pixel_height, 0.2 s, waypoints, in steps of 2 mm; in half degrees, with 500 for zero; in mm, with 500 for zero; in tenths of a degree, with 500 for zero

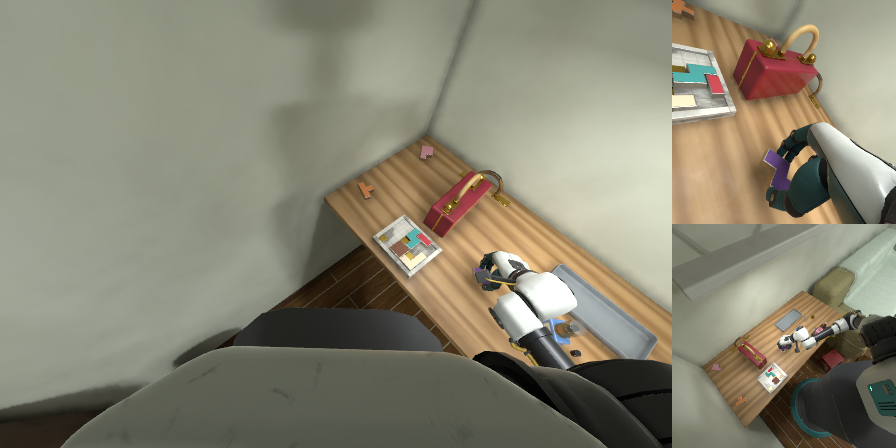R 407 687 235, 0 100 0, 29 0 96, 42, tips 15 17 124, 24 74 125, 7 73 126, -9 40 61, -21 39 55. Base. Camera 1544, 0 86 50, 100 0 0

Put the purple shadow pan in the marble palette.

R476265442500477500485t500506500i500498500m499497499r499501499l500500499 B500500500
